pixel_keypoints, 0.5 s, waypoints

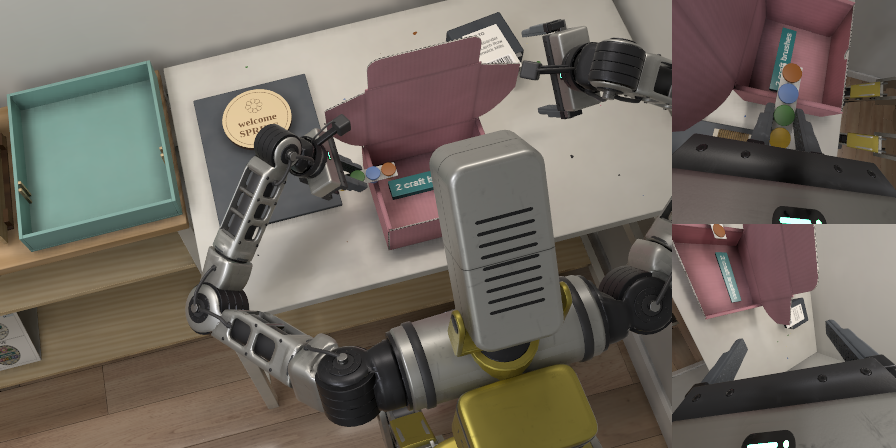R 313 -235 1291, -25 -14 96, -26 -94 -21, 110. L 37 -84 1512, 63 20 75, 25 87 -43, 27. Base. Camera 1446, -6 -43 -90

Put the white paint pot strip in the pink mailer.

R742267500 L576406501616444502609418499 B500500500
